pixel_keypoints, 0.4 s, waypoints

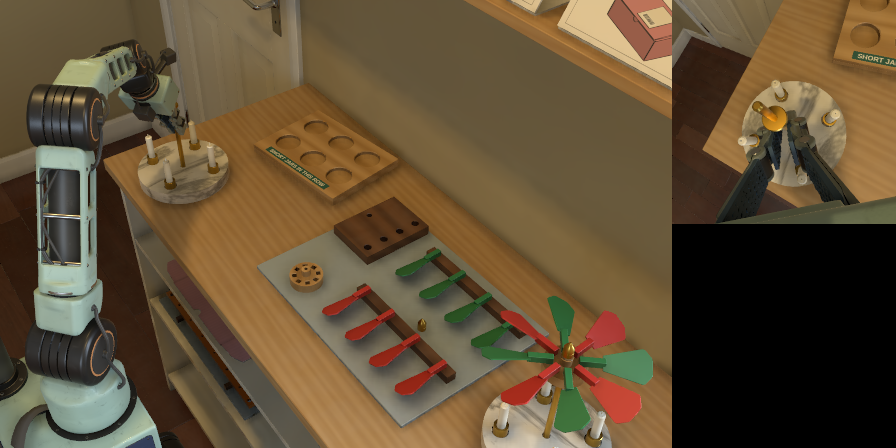R -342 -209 1773, 15 31 94, 96 18 -22, 9. Base. Camera 2019, -2 -75 -67

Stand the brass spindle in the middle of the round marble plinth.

R320315500330350502350356499 B500500500
